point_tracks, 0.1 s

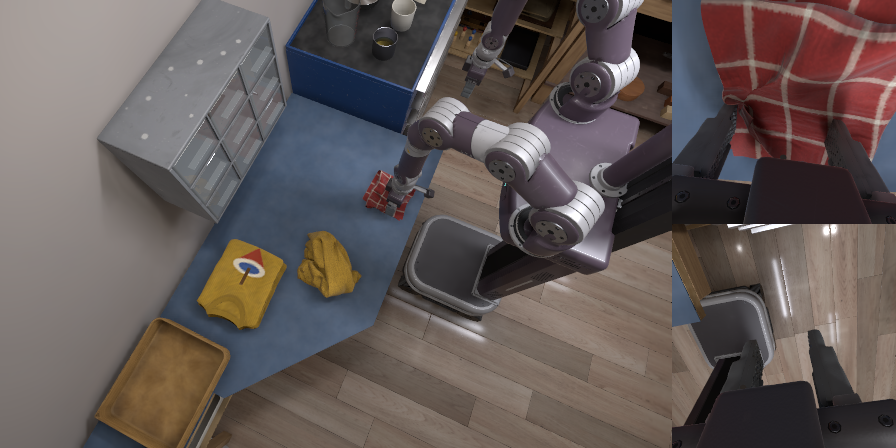R 446 -459 1255, -1 32 95, 42 -86 30, 44. L 205 -76 1278, 0 33 94, 49 -82 29, 83. Base. Camera 1957, 0 -33 -94
0: (480.7, 60.7, 1.142)
1: (464.3, 94.0, 1.246)
2: (470.2, 79.8, 1.265)
10: (400.7, 185.8, 1.165)
11: (401.4, 188.9, 1.293)
12: (388.0, 213.0, 1.263)
base: (0.000, 0.000, 0.000)

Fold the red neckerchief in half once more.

0: (480.8, 60.7, 1.141)
1: (464.4, 94.0, 1.245)
2: (470.3, 79.8, 1.264)
10: (400.5, 187.6, 1.165)
11: (401.5, 190.2, 1.293)
12: (387.7, 215.1, 1.262)
